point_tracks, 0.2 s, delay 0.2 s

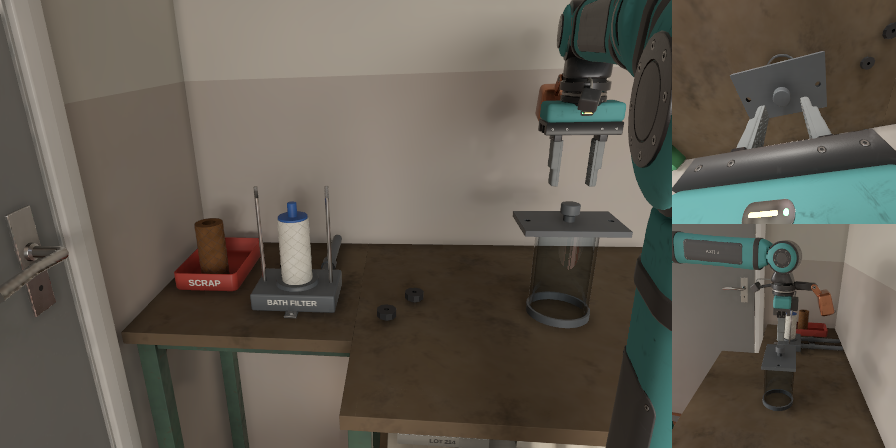R 382 -74 793, 3 94 34, -99 -1 13, 46. Camera 469, -4 -94 -35
0: (581.8, 101.1, 0.751)
1: (593.1, 177.1, 0.788)
2: (549.9, 177.0, 0.797)

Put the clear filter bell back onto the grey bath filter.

0: (583.4, 106.7, 0.753)
1: (595.2, 182.0, 0.790)
2: (552.0, 182.2, 0.799)
